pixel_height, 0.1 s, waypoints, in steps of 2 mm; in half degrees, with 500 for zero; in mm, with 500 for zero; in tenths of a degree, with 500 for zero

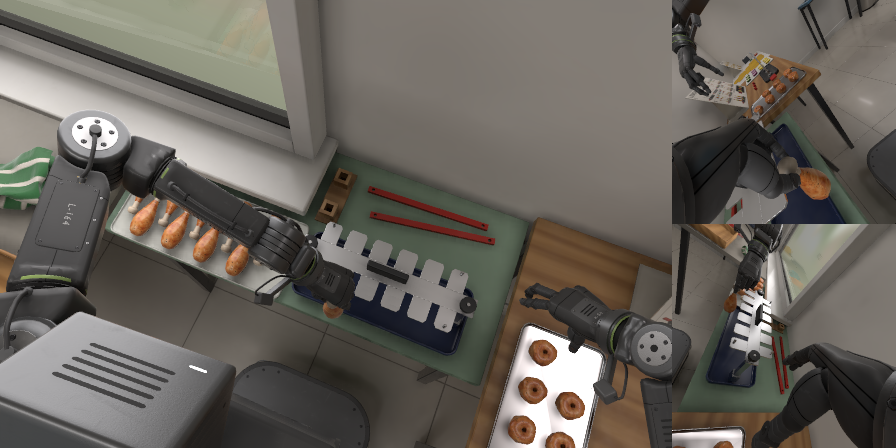R 324 807 137, 0 100 0, -61 0 80, 81, tips 13 -11 103, 20 88 105, 5 90 105, -9 34 55, -18 33 50. L -20 907 194, -1 100 0, -92 -1 39, 9, tips 13 -24 105, 13 -54 105, 5 -37 54, -9 -35 49, -18 -35 44. Base. Camera 1839, -2 93 35, 100 2 0

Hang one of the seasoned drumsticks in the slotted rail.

R549321516500500500499t500500500i501501499m500500500r500500500l501500499 L382318467502500505491t499493498i501508498r501501501l500501501 B500499500
